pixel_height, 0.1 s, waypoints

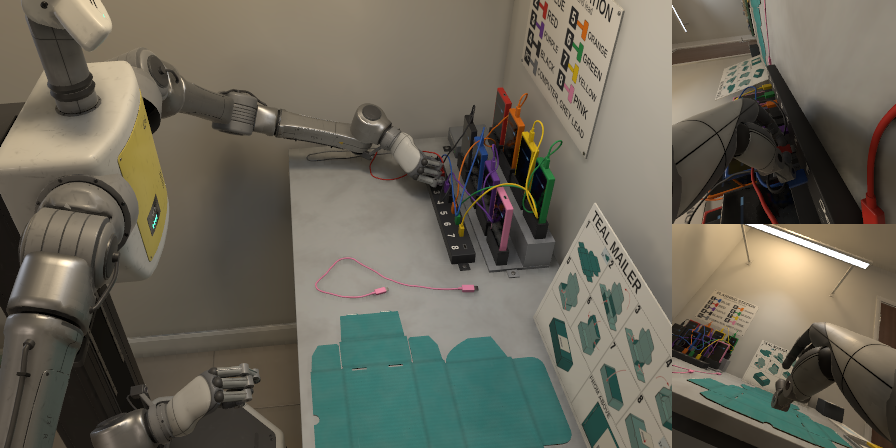R -178 926 663, 82 44 38, 47 -88 2, 9, tips 17 33 122, 18 68 124, 7 47 81, -11 44 71. L 229 979 1319, 87 49 11, -14 2 99, 2, tips 18 -38 122, 19 -64 124, 7 -49 66, -11 -47 59. Base. Camera 1025, -3 65 76, 100 4 0

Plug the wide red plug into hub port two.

R254385100501500500501t500500500i500500500m500500500r500500500 L442177040500500500498t505465480i508533475m500500500r500501501 B500500500
